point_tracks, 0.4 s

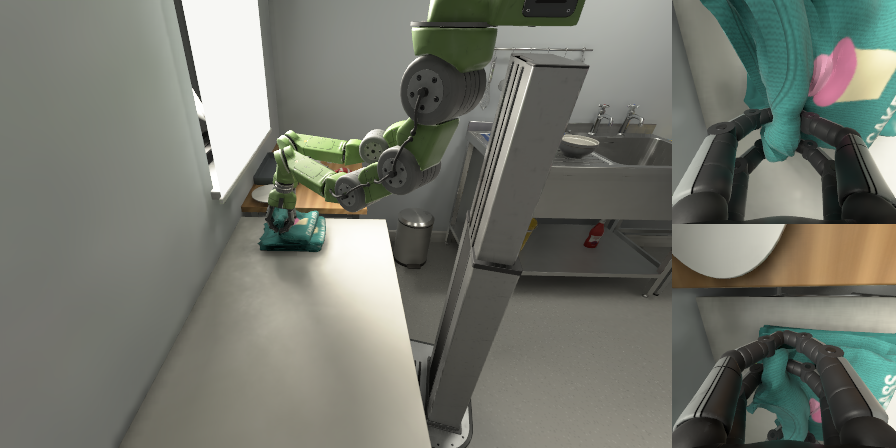R -210 -75 1286, -19 83 52, 98 17 9, 0, tips 18 -5 147, 18 4 148, -18 8 144, -18 -13 146. L -201 10 1151, -19 83 52, 98 17 9, 10, tips 19 12 144, 18 -13 144, -18 -5 143, -18 11 144. Base. Camera 711, 1 -85 -53
0: (285.2, 176.7, 1.223)
1: (279.4, 203.7, 1.285)
2: (284.4, 204.6, 1.287)
3: (0.018, -0.005, 0.147)
4: (0.018, 0.004, 0.148)
5: (-0.018, 0.008, 0.144)
6: (-0.018, -0.013, 0.146)
10: (281.8, 196.2, 1.088)
11: (282.3, 226.5, 1.152)
12: (274.0, 225.1, 1.150)
13: (0.019, 0.012, 0.144)
14: (0.018, -0.013, 0.144)
15: (-0.018, -0.005, 0.143)
16: (-0.018, 0.011, 0.144)
base: (0.000, 0.000, 0.000)

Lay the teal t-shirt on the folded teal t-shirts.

0: (285.4, 175.5, 1.221)
1: (275.1, 201.3, 1.280)
2: (280.0, 202.8, 1.283)
3: (0.018, 0.025, 0.126)
4: (0.018, -0.039, 0.113)
5: (-0.018, -0.028, 0.120)
6: (-0.018, 0.026, 0.120)
10: (283.6, 194.8, 1.085)
11: (277.7, 224.3, 1.148)
12: (272.2, 222.7, 1.144)
13: (0.019, -0.012, 0.131)
14: (0.018, 0.021, 0.122)
15: (-0.018, 0.027, 0.121)
16: (-0.018, -0.023, 0.123)
